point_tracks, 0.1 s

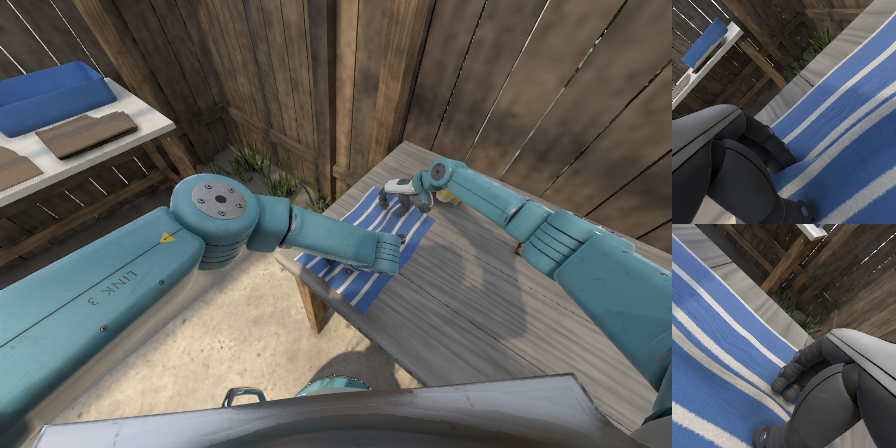R 173 -48 762, -1 60 80, -76 -52 38, 37, tips 15 15 124, 21 66 125, 4 68 125. L 10 106 645, -1 59 81, 76 52 -38, 37, tips 15 -16 124, 21 -68 126, 4 -68 125. Base. Camera 1394, 0 -60 -80
0: (398.5, 179.4, 0.666)
1: (397.9, 212.3, 0.751)
2: (382.6, 203.3, 0.773)
3: (0.015, 0.015, 0.124)
4: (0.021, 0.066, 0.125)
5: (0.004, 0.068, 0.125)
10: (339.9, 238.3, 0.549)
11: (347.0, 269.0, 0.635)
12: (330.6, 256.6, 0.656)
13: (0.015, -0.016, 0.124)
14: (0.021, -0.068, 0.126)
15: (0.004, -0.068, 0.125)
base: (0.000, 0.000, 0.000)

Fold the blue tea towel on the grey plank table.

0: (398.4, 180.4, 0.668)
1: (396.4, 212.3, 0.755)
2: (383.6, 204.7, 0.773)
3: (0.015, 0.021, 0.124)
4: (0.021, 0.061, 0.125)
5: (0.004, 0.063, 0.125)
10: (339.9, 238.8, 0.551)
11: (345.4, 268.3, 0.638)
12: (331.8, 257.9, 0.656)
13: (0.015, -0.021, 0.124)
14: (0.021, -0.062, 0.126)
15: (0.004, -0.063, 0.125)
